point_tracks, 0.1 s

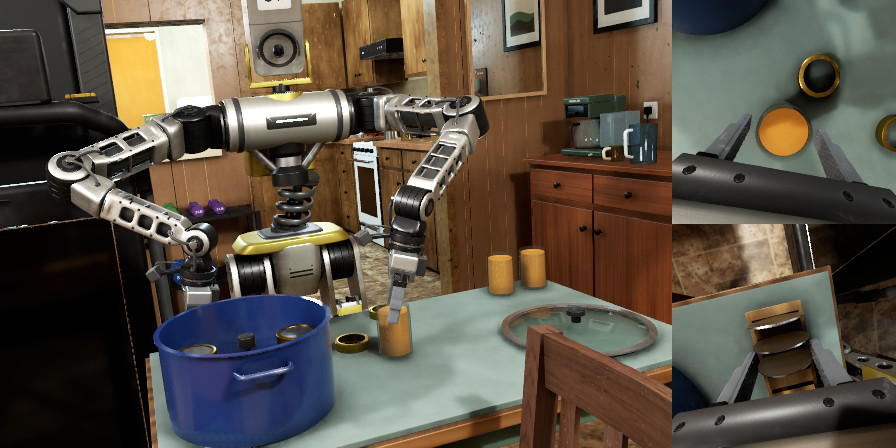R -292 235 1271, -11 97 21, -31 -23 92, 64. L 109 163 1194, -16 96 21, 7 -20 98, 80. Base. Camera 492, -9 -98 -18
0: (195.8, 282.0, 1.246)
1: (194.1, 346.4, 1.232)
2: (190.0, 330.0, 1.309)
10: (403.6, 248.1, 1.170)
11: (391.5, 299.6, 1.243)
12: (392.5, 316.8, 1.145)
base: (0.000, 0.000, 0.000)

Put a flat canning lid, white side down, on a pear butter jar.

0: (195.7, 281.2, 1.246)
1: (193.9, 345.3, 1.234)
2: (190.0, 329.7, 1.307)
10: (402.6, 238.7, 1.170)
11: (390.4, 290.8, 1.244)
12: (391.6, 307.3, 1.146)
